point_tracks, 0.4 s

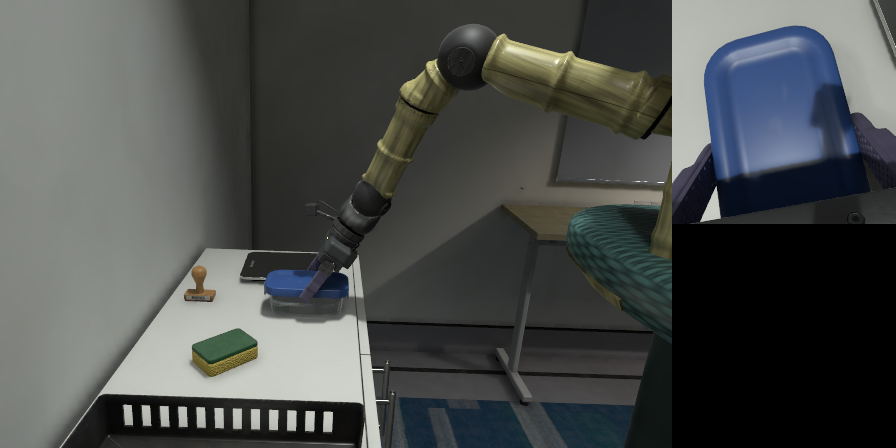R -57 124 1012, -57 78 24, 1 -29 96, 97. Camera 479, 4 -95 -30
0: (340.7, 238.0, 0.983)
1: (305.4, 295.5, 0.956)
2: (309.0, 272.1, 1.069)

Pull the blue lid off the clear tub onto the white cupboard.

0: (340.4, 237.8, 0.980)
1: (305.4, 294.6, 0.961)
2: (308.7, 271.8, 1.063)
